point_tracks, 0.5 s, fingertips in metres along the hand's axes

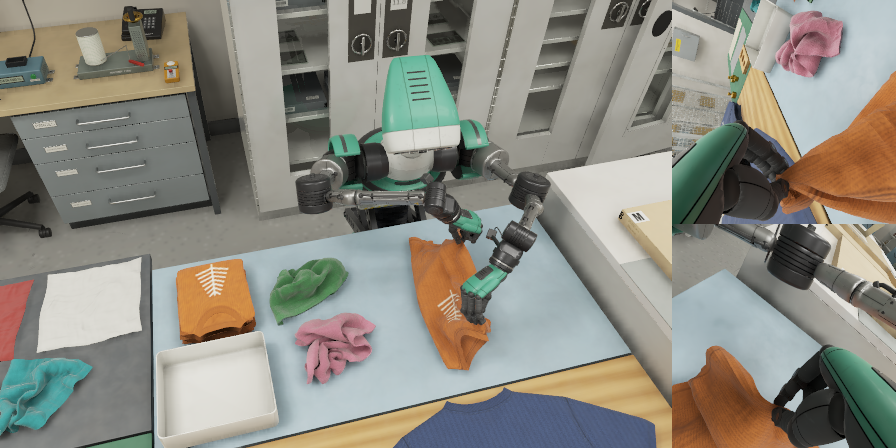R 341 44 1506, 1 70 72, 97 -18 16, 0, tips 14 41 123, 17 54 125, 7 45 63, -10 43 56, -22 42 51. L 348 225 1352, 12 94 33, 97 -18 17, 0, tips 10 -49 120, 18 -58 125, 2 -58 126, -12 -51 121, -28 -53 109. Base. Camera 2077, -1 -70 -71
0: (466.7, 207.5, 1.420)
1: (456.2, 239.6, 1.504)
2: (463.1, 238.2, 1.507)
3 thumb: (0.014, 0.041, 0.123)
4 index: (0.017, 0.054, 0.125)
5 middle: (0.007, 0.045, 0.063)
6 ring: (-0.010, 0.043, 0.056)
7 little: (-0.022, 0.042, 0.051)
10: (475.0, 270.3, 1.312)
11: (480.3, 313.8, 1.354)
12: (472.8, 315.4, 1.351)
13 thumb: (0.010, -0.049, 0.120)
14 index: (0.018, -0.058, 0.125)
15 middle: (0.002, -0.058, 0.126)
16 ring: (-0.012, -0.051, 0.121)
17 little: (-0.028, -0.053, 0.109)
base: (0.000, 0.000, 0.000)

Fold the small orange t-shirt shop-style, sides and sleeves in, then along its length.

0: (461.2, 202.7, 1.399)
1: (450.8, 235.5, 1.484)
2: (457.7, 234.1, 1.487)
3 thumb: (0.020, 0.075, 0.105)
4 index: (0.024, 0.020, 0.104)
5 middle: (0.007, 0.044, 0.064)
6 ring: (-0.010, 0.042, 0.056)
7 little: (-0.021, 0.042, 0.051)
10: (472.6, 269.3, 1.309)
11: (478.3, 313.1, 1.349)
12: (470.7, 314.8, 1.346)
13 thumb: (0.020, -0.075, 0.105)
14 index: (0.020, -0.037, 0.117)
15 middle: (0.005, -0.046, 0.120)
17 little: (-0.028, -0.054, 0.109)
